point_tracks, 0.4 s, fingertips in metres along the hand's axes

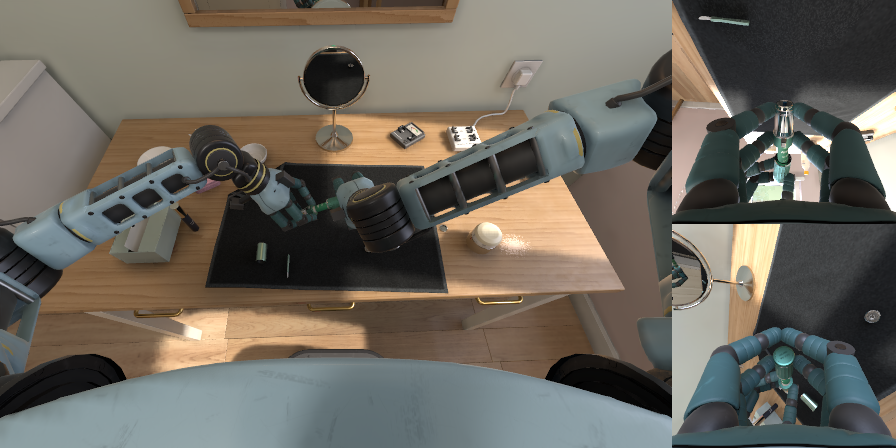R 30 -53 553, -12 -20 97, 33 92 23, 0, tips 19 -9 127, 19 4 126, -19 17 130, -19 -17 130. L -68 -25 585, 52 38 77, -11 -86 50, 14, tips 19 15 130, 19 -14 130, -19 -17 130, -19 16 130. Base. Head 0 60. Camera 618, 0 -49 -87
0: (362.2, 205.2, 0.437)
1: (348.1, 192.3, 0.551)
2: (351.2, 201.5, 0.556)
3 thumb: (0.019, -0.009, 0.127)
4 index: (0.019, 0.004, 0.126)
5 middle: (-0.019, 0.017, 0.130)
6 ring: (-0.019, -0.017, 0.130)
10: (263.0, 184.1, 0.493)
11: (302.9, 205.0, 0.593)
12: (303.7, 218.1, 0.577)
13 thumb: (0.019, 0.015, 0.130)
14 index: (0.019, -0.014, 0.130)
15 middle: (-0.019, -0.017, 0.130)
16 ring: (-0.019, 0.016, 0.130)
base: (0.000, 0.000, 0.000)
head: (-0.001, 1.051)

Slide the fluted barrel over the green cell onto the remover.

0: (347.5, 206.5, 0.433)
1: (340.6, 190.1, 0.547)
2: (346.7, 204.6, 0.554)
3 thumb: (0.019, -0.013, 0.130)
4 index: (0.019, 0.012, 0.129)
5 middle: (-0.019, 0.011, 0.128)
6 ring: (-0.019, -0.011, 0.129)
10: (263.0, 184.1, 0.493)
11: (303.1, 207.6, 0.590)
12: (303.6, 215.4, 0.580)
13 thumb: (0.019, 0.000, 0.124)
14 index: (0.019, 0.014, 0.113)
15 middle: (-0.019, 0.012, 0.115)
16 ring: (-0.019, -0.015, 0.113)
head: (-0.002, 1.051)
